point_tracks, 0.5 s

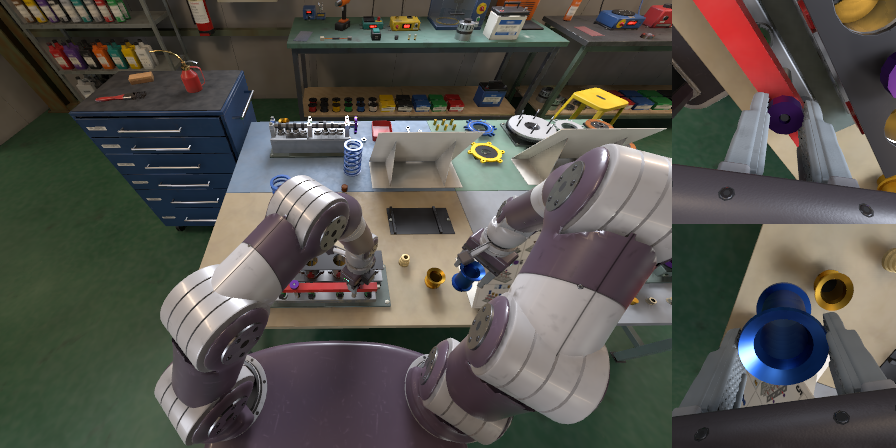R 350 123 666, 0 62 79, -58 -64 50, 61. L 60 181 775, 1 62 79, 65 -60 47, 26. Base. Head 0 52. Camera 1607, 0 -61 -79
0: (493.0, 244.9, 0.572)
1: (484.1, 282.3, 0.646)
2: (457.6, 259.4, 0.686)
10: (357.4, 263.6, 0.680)
11: (359.7, 277.9, 0.785)
12: (350.4, 288.9, 0.764)
base: (0.000, 0.000, 0.000)
head: (-0.001, 0.908)

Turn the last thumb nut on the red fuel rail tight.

0: (492.6, 244.7, 0.572)
1: (482.1, 280.6, 0.648)
2: (458.9, 260.5, 0.684)
10: (356.4, 263.7, 0.680)
11: (357.0, 283.9, 0.773)
12: (350.4, 282.3, 0.776)
head: (0.001, 0.908)
